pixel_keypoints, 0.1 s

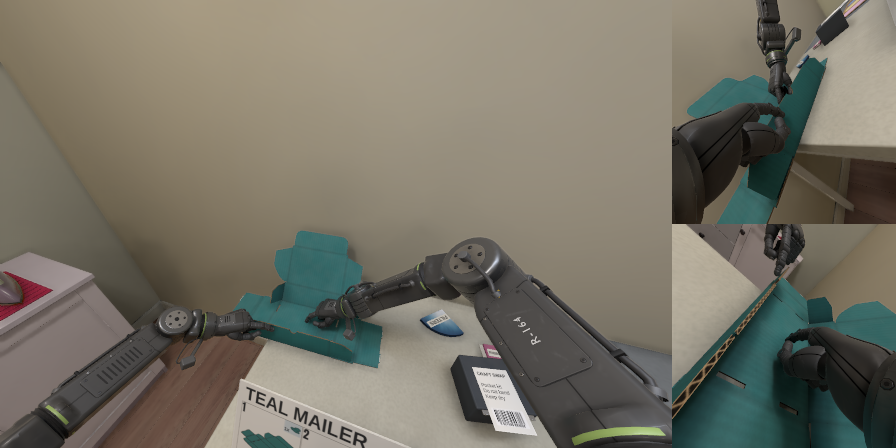R -36 316 694, -9 81 58, -91 -30 28, 0, tips 28 66 80, 22 96 100, 5 34 53, -8 32 49, -18 31 46. L -233 317 631, 30 71 64, -86 49 -15, 0, tips 27 -65 79, 27 -96 100, 5 -34 54, -8 -32 49, -18 -32 46. Base. Camera 1449, 0 -83 -55

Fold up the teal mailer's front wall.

R489617504490656503485651503t500500500i502489504m500500500r500500500l500500500 L404623559421657548427652550t500500501i497496498m500500500r500500500l500500500 B500500500
